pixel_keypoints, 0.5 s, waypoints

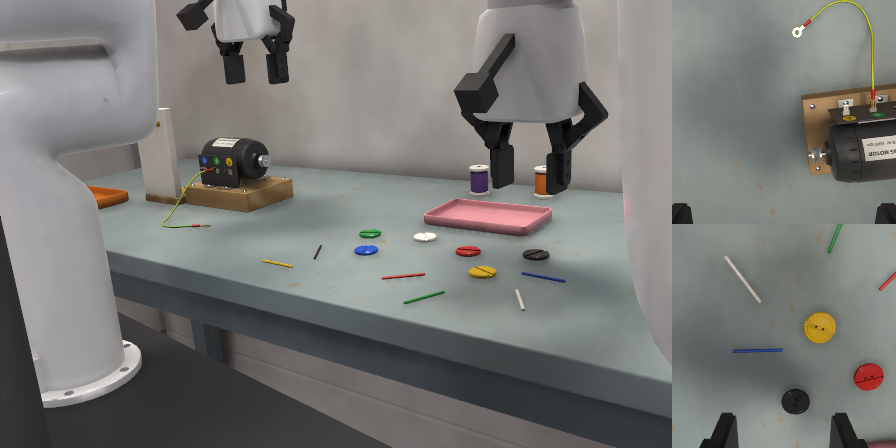R 189 -56 656, 8 96 28, -72 -14 68, 50. L -112 -210 941, 8 96 28, -70 -14 70, 89. Camera 1049, -8 -96 -28

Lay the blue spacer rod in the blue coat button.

R704338486739532486671517486 L410145500397277500444276500
